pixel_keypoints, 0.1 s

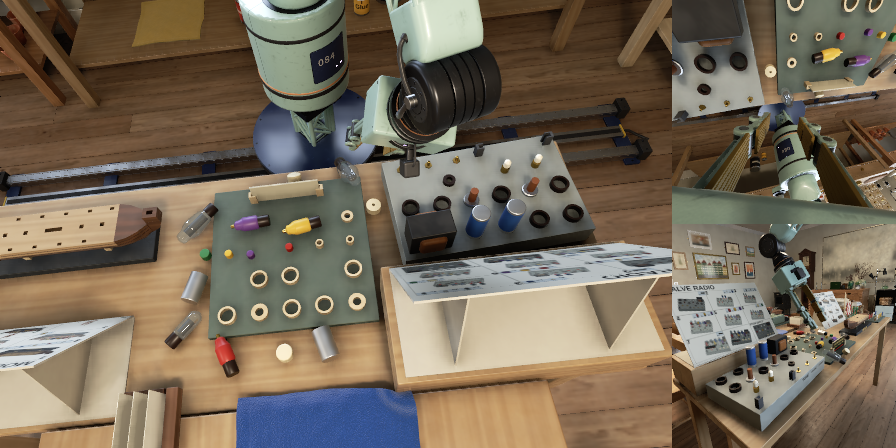R 69 -153 845, -18 0 98, -98 -12 -17, 56. Base. Camera 880, -8 -47 -88

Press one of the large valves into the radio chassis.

R540368547541376540503383540 B500500500
